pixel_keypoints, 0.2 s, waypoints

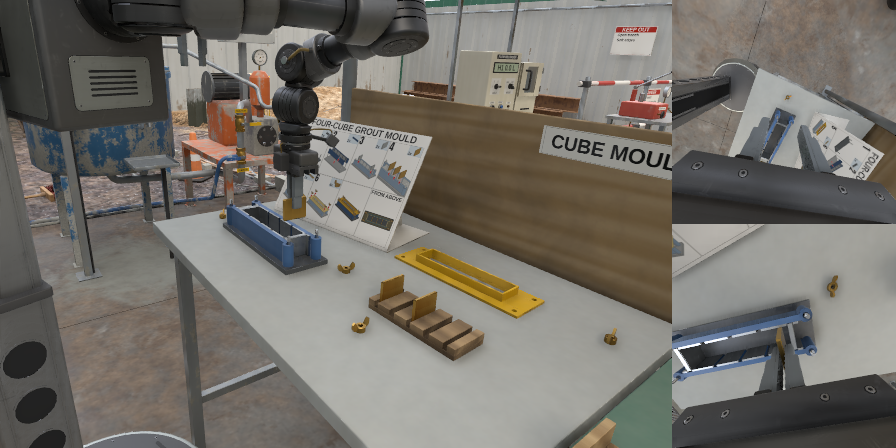R -91 -48 1013, -4 93 35, 59 31 -74, 5. L -358 -409 1157, -4 93 35, 67 -24 70, 40. Base. Camera 1277, 4 -93 -36

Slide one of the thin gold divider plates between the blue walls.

R448385526446462523450465528 L354178499 B500500500
